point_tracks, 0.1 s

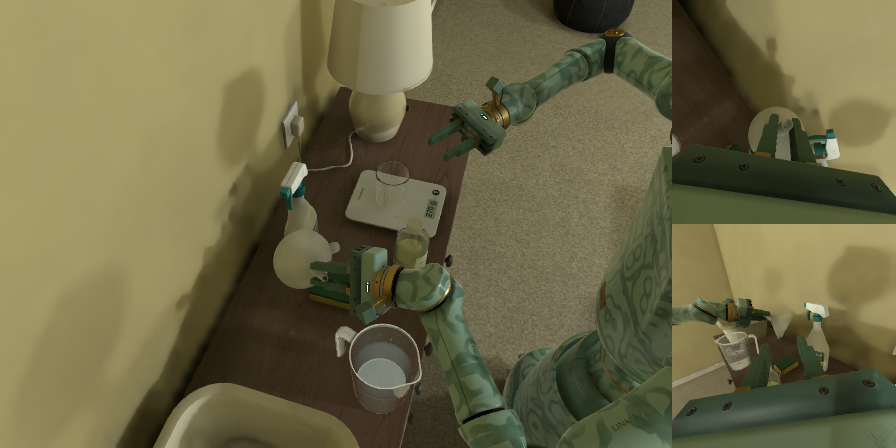R 209 -152 1054, -82 48 -32, -57 -71 41, 36. L -30 86 928, -88 -10 47, 0 -98 -21, 17. Camera 998, -2 -63 -78
0: (484.7, 121.1, 1.093)
1: (450.0, 155.7, 1.043)
2: (431.4, 137.2, 1.066)
10: (380.6, 283.2, 0.871)
11: (317.5, 262.4, 0.924)
12: (317.6, 282.7, 0.932)

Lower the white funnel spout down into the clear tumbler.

0: (476.9, 136.2, 1.073)
1: (437.3, 166.6, 1.021)
2: (420.3, 147.9, 1.049)
10: (406.1, 274.1, 0.880)
11: (341.9, 246.5, 0.918)
12: (340.3, 256.8, 0.926)
